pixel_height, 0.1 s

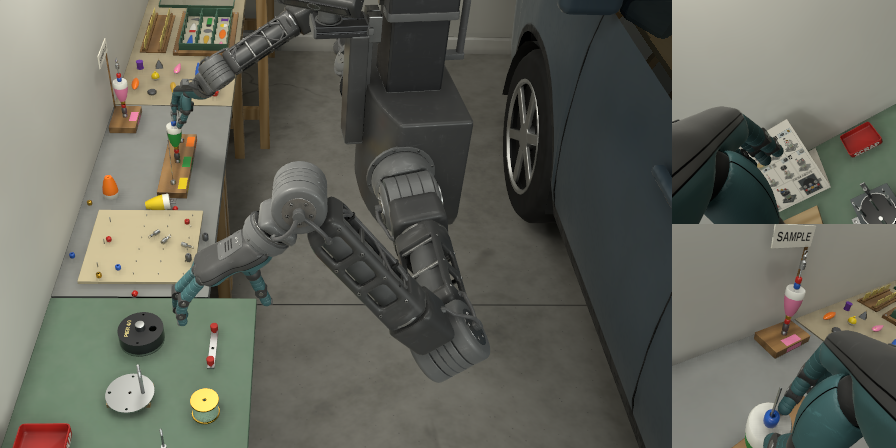R -389 1230 1851, -28 94 -19, -53 1 85, 9, tips 16 31 124, 15 67 125, 7 44 69, -10 41 61. L -129 837 800, 0 100 0, 99 0 15, 96, tips 15 12 123, 21 -106 124, 4 -106 125, -13 -107 122. Base. Camera 1389, 2 65 76, 100 -4 0

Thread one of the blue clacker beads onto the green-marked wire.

R185123156500504499501t500499500i500499500m500500500r500500500 L224301551 B500500500
